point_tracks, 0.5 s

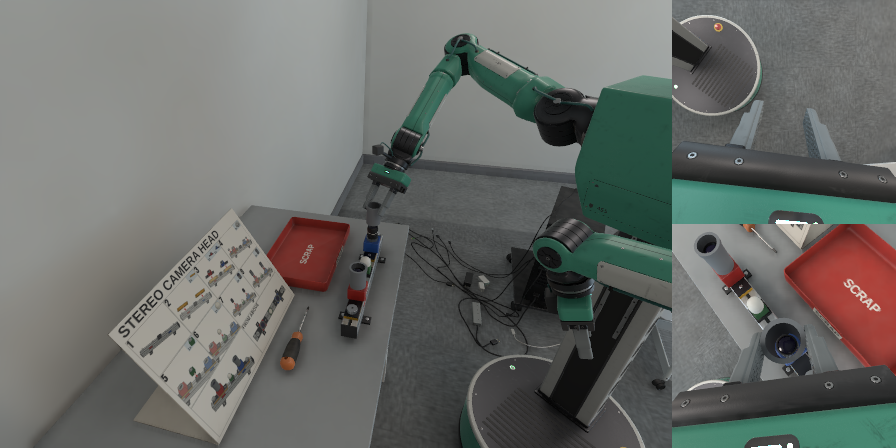R 108 -44 1084, -44 90 3, -71 -37 60, 44. L 456 215 699, 38 86 33, -44 48 -75, 45. Base. Camera 744, -1 -84 -54
0: (391.9, 169.7, 1.080)
1: (381.8, 211.6, 1.065)
2: (364.5, 203.8, 1.103)
10: (571.7, 287.1, 0.659)
11: (584.2, 353.1, 0.674)
12: (582.5, 327.8, 0.723)
base: (0.000, 0.000, 0.000)

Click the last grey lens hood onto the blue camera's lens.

0: (391.2, 174.3, 1.082)
1: (379.8, 215.6, 1.070)
2: (365.2, 208.8, 1.102)
10: (572.0, 287.2, 0.659)
11: (584.4, 353.1, 0.674)
12: (582.7, 327.8, 0.723)
